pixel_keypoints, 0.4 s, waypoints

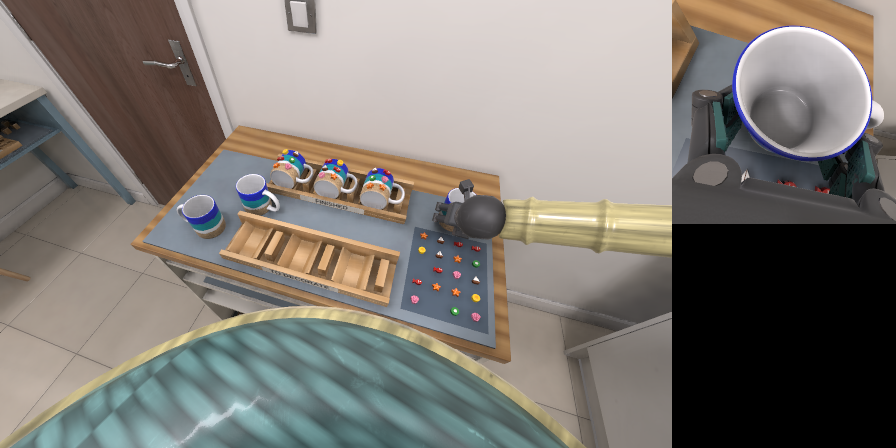R 328 -19 754, 21 -3 98, 95 26 -20, 82. Base. Camera 1440, 0 -61 -80

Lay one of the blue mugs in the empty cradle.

R641451387607453406645466406
